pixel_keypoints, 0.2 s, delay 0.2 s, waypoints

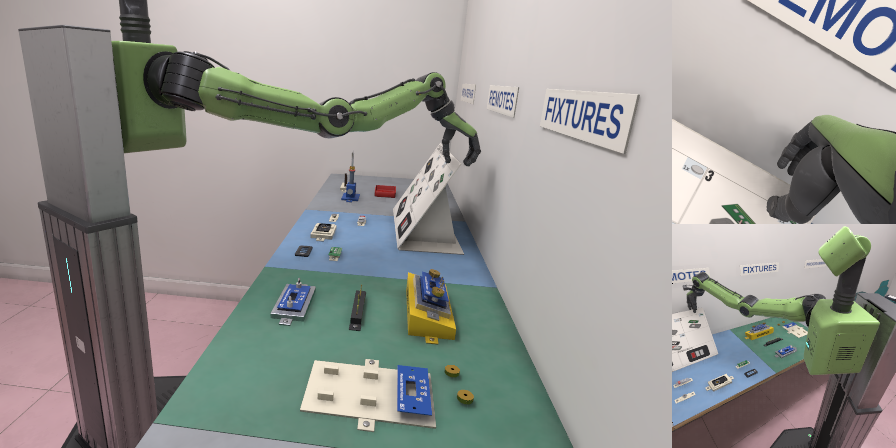R 345 -184 1265, -3 91 42, 99 7 -8, 35, tips 15 22 124, 21 72 126, 4 72 126, -13 73 122. Base. Camera 475, 4 -95 -31

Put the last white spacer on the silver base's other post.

R621348507604409505626411505t500499500i500500500m500500500r500501500 B500500500
